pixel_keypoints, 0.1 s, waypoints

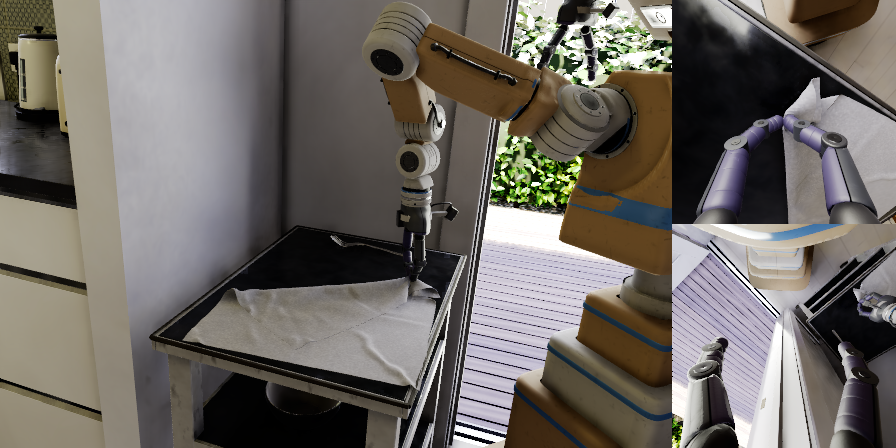R 477 -309 1134, -5 94 34, -91 10 -41, 126, tips 0 -74 146, 0 74 147. L 155 100 1120, -1 95 31, 21 30 -93, 0, tips 0 7 146, 0 -7 147. Camera 1182, 5 -94 -34

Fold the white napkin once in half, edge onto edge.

R739184500753277500701276500 L577488500577577492572566507t500510499i500491499
